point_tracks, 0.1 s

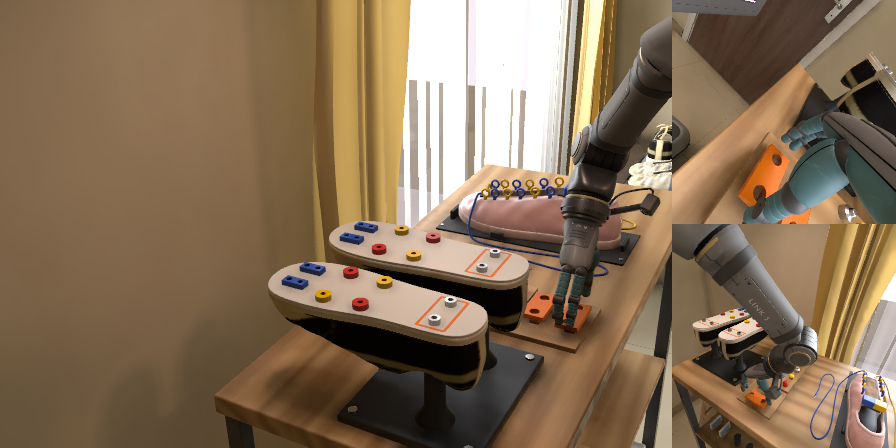R 333 111 1077, 6 91 42, -54 38 -75, 76, tips 13 -5 104, 18 83 106, 3 84 105. Base. Camera 612, -6 -91 -42
0: (581.7, 224.7, 1.027)
1: (585.8, 287.8, 1.113)
2: (564.3, 319.7, 1.041)
3: (0.013, -0.005, 0.104)
4: (0.018, 0.083, 0.106)
5: (0.003, 0.084, 0.105)
base: (0.000, 0.000, 0.000)

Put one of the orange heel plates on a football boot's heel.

0: (580.6, 232.0, 1.032)
1: (584.7, 294.4, 1.118)
2: (563.4, 326.2, 1.047)
3: (0.013, -0.003, 0.104)
5: (0.003, 0.082, 0.105)
